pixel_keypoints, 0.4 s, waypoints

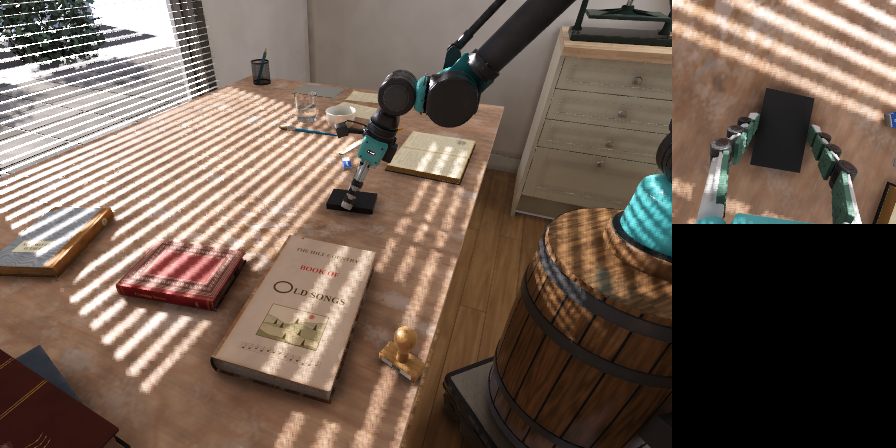R 38 -72 896, -33 72 61, 24 -57 79, 72. Camera 1240, -1 -82 -58

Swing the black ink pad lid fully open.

R532394476511469501519435486
